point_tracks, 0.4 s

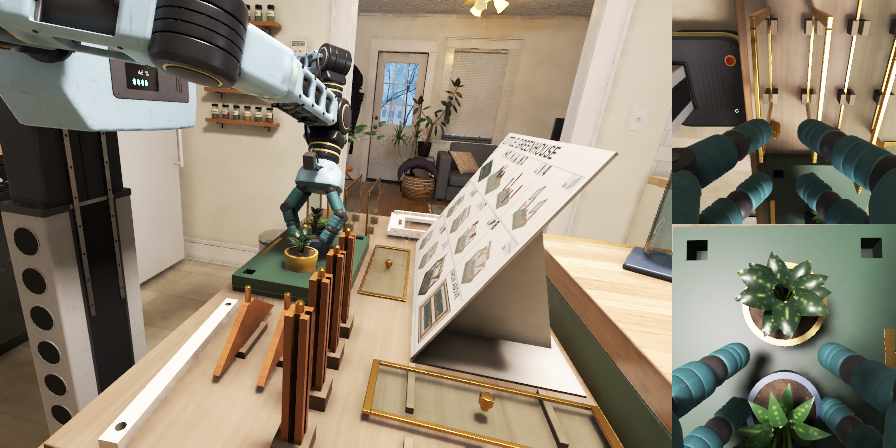R -44 18 639, -15 98 -10, -97 -12 20, 38, tips 19 -27 131, 19 27 131, -19 29 131, -19 -29 131. L -30 -177 891, -11 99 13, 97 14 -20, 14, tips 19 15 131, 19 -15 131, -19 -15 131, -19 15 131. Base. Camera 295, 7 -95 -30
0: (320.5, 168.5, 0.651)
1: (326.3, 235.4, 0.633)
2: (295.2, 231.2, 0.645)
3: (0.019, -0.027, 0.131)
4: (0.019, 0.027, 0.131)
5: (-0.019, 0.029, 0.131)
6: (-0.019, -0.029, 0.131)
10: (328.3, 102.9, 0.875)
11: (329.7, 152.9, 0.888)
12: (316.6, 151.6, 0.894)
13: (0.019, 0.015, 0.131)
14: (0.019, -0.015, 0.131)
15: (-0.019, -0.015, 0.131)
16: (-0.019, 0.015, 0.131)
base: (0.000, 0.000, 0.000)

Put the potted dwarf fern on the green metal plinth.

0: (320.3, 170.2, 0.652)
1: (326.9, 237.1, 0.634)
2: (294.3, 232.7, 0.646)
3: (0.019, -0.031, 0.131)
4: (0.019, 0.030, 0.131)
5: (-0.019, 0.013, 0.127)
6: (-0.019, -0.013, 0.127)
10: (328.2, 102.9, 0.875)
11: (329.8, 152.9, 0.888)
12: (316.5, 151.6, 0.894)
13: (0.019, 0.015, 0.132)
16: (-0.019, 0.016, 0.131)
